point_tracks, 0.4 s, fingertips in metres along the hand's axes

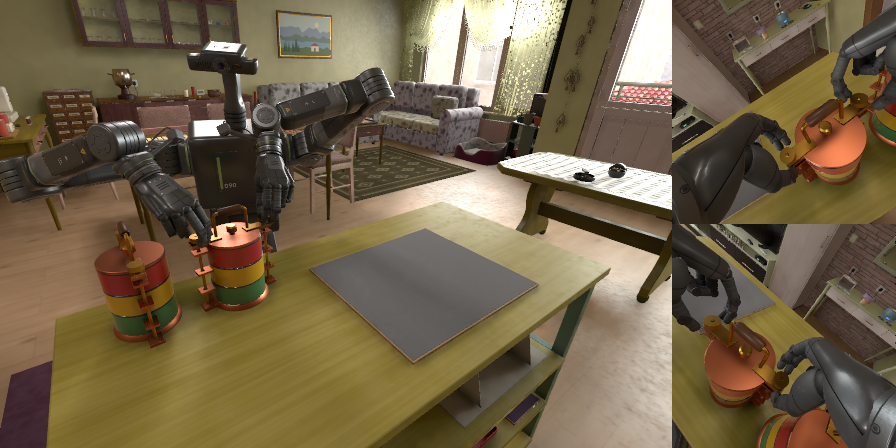R -288 24 697, 11 81 58, 82 26 -51, 34, tips 14 22 125, 24 71 126, 7 71 125, -10 41 63, -21 39 57. L -167 -22 791, -20 92 33, -49 -38 78, 34, tips 15 -22 124, 23 -72 125, 7 -71 125, -10 -40 62, -22 -40 57. Base. Camera 508, 1 -90 -43
0: (171.5, 182.9, 0.627)
1: (186.1, 230.9, 0.711)
2: (202.2, 238.2, 0.683)
3 thumb: (0.014, 0.022, 0.125)
4 index: (0.024, 0.071, 0.126)
5 middle: (0.007, 0.071, 0.125)
6 ring: (-0.010, 0.041, 0.063)
7 little: (-0.021, 0.039, 0.057)
10: (269.7, 162.9, 0.752)
11: (259.2, 209.6, 0.812)
12: (266.7, 218.0, 0.770)
13 thumb: (0.015, -0.022, 0.124)
14 index: (0.023, -0.072, 0.125)
15 middle: (0.007, -0.071, 0.125)
16 ring: (-0.010, -0.040, 0.062)
17 little: (-0.022, -0.040, 0.057)
base: (0.000, 0.000, 0.000)

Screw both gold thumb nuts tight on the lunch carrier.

0: (177.6, 184.2, 0.621)
1: (180.4, 234.7, 0.694)
2: (206.9, 235.2, 0.694)
3 thumb: (0.015, 0.022, 0.124)
6 ring: (-0.010, 0.041, 0.066)
7 little: (-0.021, 0.039, 0.060)
10: (269.3, 163.5, 0.751)
11: (258.7, 210.2, 0.812)
12: (266.3, 218.7, 0.769)
16 ring: (-0.010, -0.040, 0.065)
17 little: (-0.021, -0.040, 0.059)
